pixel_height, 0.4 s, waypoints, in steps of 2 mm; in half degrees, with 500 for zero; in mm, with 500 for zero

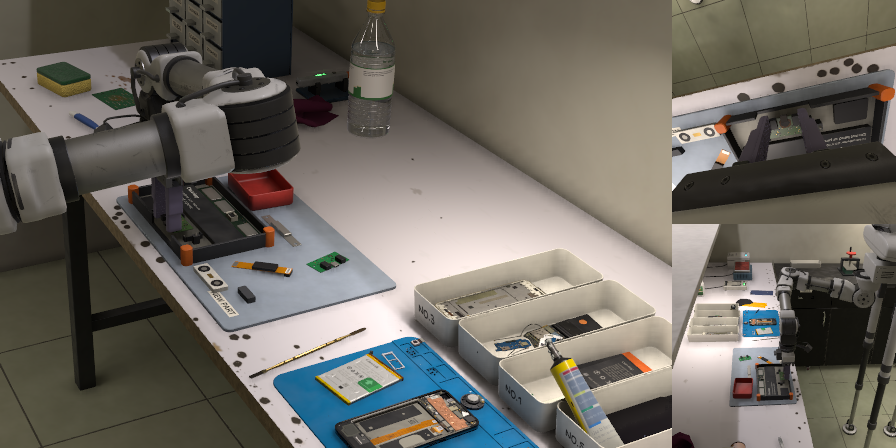R -207 757 1426, 0 100 0, -50 0 87, 37. Camera 1596, 2 47 88, 100 -5 0

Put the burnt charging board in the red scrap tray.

R200189428500503499490
